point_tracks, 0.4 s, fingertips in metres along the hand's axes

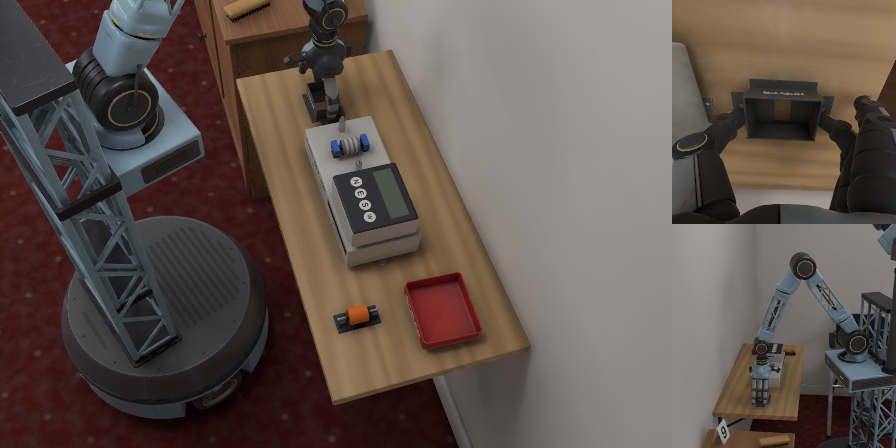R -30 -336 1863, -2 54 84, -29 -81 51, 96, tips 0 -63 176, 30 99 175, 0 56 178, -30 99 175. Camera 2230, 3 -54 -84
0: (323.8, 57.7, 1.762)
1: (329.7, 108.5, 1.833)
2: (317.1, 75.9, 1.892)
3 thumb: (0.000, -0.063, 0.176)
4 index: (0.030, 0.099, 0.175)
5 middle: (0.000, 0.056, 0.178)
6 ring: (-0.030, 0.099, 0.175)

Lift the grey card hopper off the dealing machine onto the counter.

0: (323.6, 55.1, 1.752)
1: (329.9, 107.2, 1.822)
2: (316.5, 72.6, 1.884)
3 thumb: (0.000, -0.069, 0.176)
4 index: (0.030, 0.112, 0.166)
5 middle: (0.000, 0.061, 0.178)
6 ring: (-0.030, 0.112, 0.166)
